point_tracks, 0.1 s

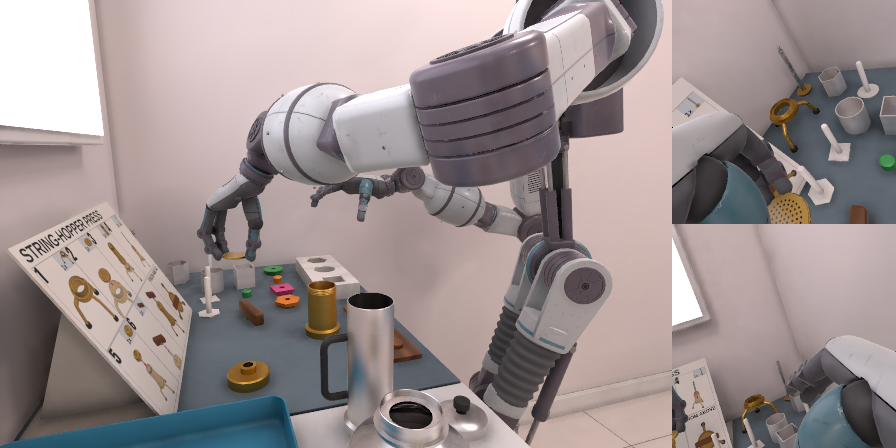R 6 -47 1107, -49 65 -58, -87 -36 33, 119, tips 21 -14 152, 30 130 154, 6 130 155. L -208 55 836, 2 98 19, 94 5 -34, 47, tips 21 -24 153, 30 -92 155, 6 -91 154. Base. Camera 1192, -1 -98 -19
0: (357.1, 180.1, 1.177)
1: (359.9, 214.9, 1.084)
2: (315.5, 197.4, 1.130)
3: (0.021, -0.014, 0.152)
4: (0.030, 0.130, 0.154)
5: (0.006, 0.130, 0.155)
10: (231.0, 191.7, 0.814)
11: (248.7, 250.5, 0.825)
12: (221.2, 248.2, 0.848)
13: (0.021, -0.024, 0.153)
14: (0.030, -0.092, 0.155)
15: (0.006, -0.091, 0.154)
base: (0.000, 0.000, 0.000)

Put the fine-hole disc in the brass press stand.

0: (357.9, 179.9, 1.176)
1: (360.7, 214.6, 1.083)
2: (316.3, 197.0, 1.129)
10: (232.0, 191.0, 0.813)
11: (246.5, 249.7, 0.826)
12: (224.9, 247.8, 0.844)
13: (0.022, -0.033, 0.152)
14: (0.030, -0.085, 0.154)
15: (0.006, -0.088, 0.153)
base: (0.029, -0.003, -0.005)
